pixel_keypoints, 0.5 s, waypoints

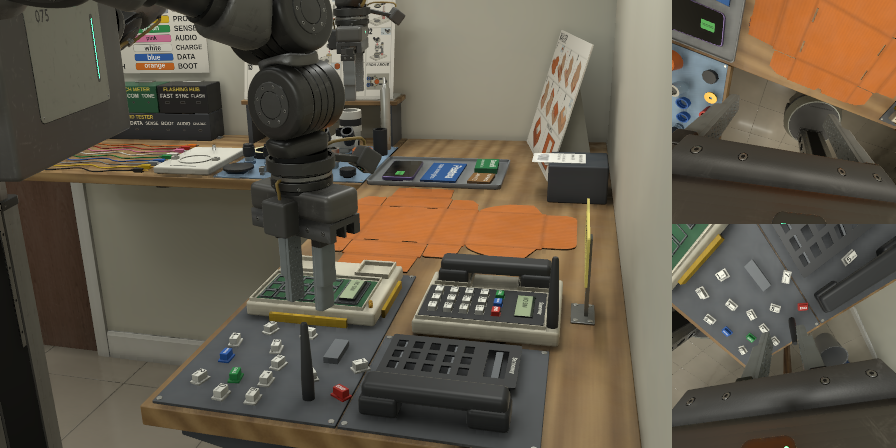R -29 74 808, 5 95 32, 76 17 -63, 32. L 36 -258 1447, 5 95 31, -15 32 -94, 110. Base. Camera 1240, -5 -95 -31

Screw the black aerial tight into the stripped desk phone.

R460452470446609469487624474 L515202500 B500500500
